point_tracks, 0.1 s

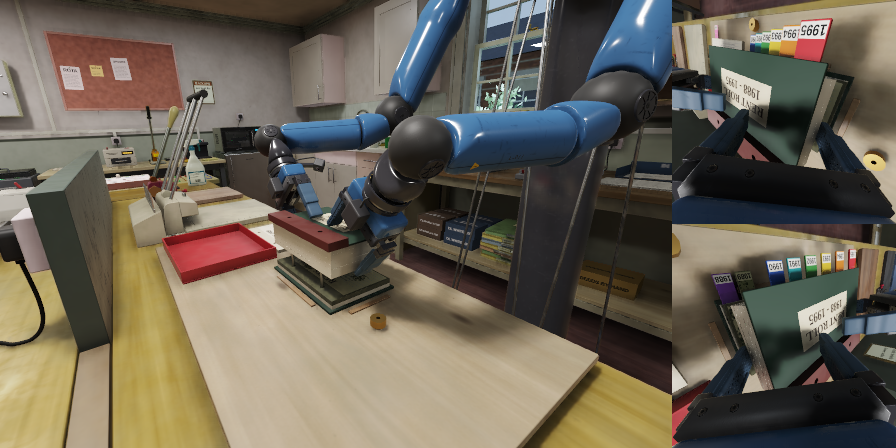R -64 -1 666, 40 87 -30, 40 -46 -80, 94. L 23 34 545, -35 57 75, 46 80 -39, 94. Base. Camera 321, -3 -95 -30
0: (285.4, 176.2, 0.702)
1: (297.0, 233.9, 0.712)
2: (314.4, 209.4, 0.621)
10: (379.7, 199.7, 0.455)
11: (364.5, 270.5, 0.523)
12: (333.6, 216.6, 0.567)
base: (0.000, 0.000, 0.000)

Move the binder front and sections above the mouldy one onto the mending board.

0: (285.2, 163.0, 0.691)
1: (297.6, 221.7, 0.698)
2: (315.2, 193.7, 0.608)
10: (379.2, 179.3, 0.449)
11: (362.5, 252.6, 0.518)
12: (332.3, 198.7, 0.561)
